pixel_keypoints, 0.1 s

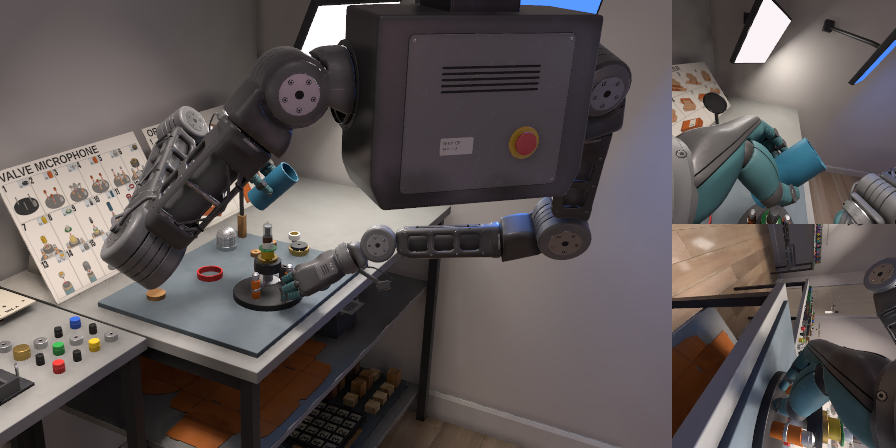R -95 149 1531, -60 37 71, -68 23 -70, 5, tips 14 33 124, 15 61 125, 6 44 74, -10 40 66. L -133 -81 1507, 67 73 17, -16 36 -92, 43, tips 14 -17 124, 23 -75 125, 6 -75 126, -10 -42 56. Base. Camera 738, 3 -93 -37

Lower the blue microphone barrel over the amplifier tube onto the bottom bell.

R488585502461610504450617501t506499501i501502500m500500499r500500500 L404366501432445506439435497t503471493i498515497m500515496r500501501
